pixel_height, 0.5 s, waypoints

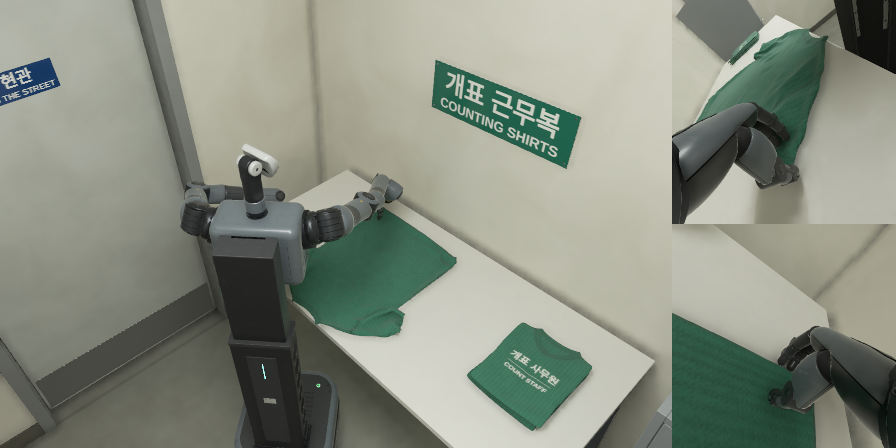R 120 1651 1965, -1 100 -2, -52 1 86, 39, tips 17 19 123, 26 73 124, 6 75 125, -15 73 121. L -260 1649 1779, 0 100 0, -76 0 65, 39, tips 17 -19 123, 26 -75 125, 6 -75 124, -15 -74 121. Base. Camera 1668, -2 65 76, 100 4 0

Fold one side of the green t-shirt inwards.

R375214014500500500486t500506501i500492500m500491500r500492500 L290243017500500500488t500495500i500506500m500507500r500508500
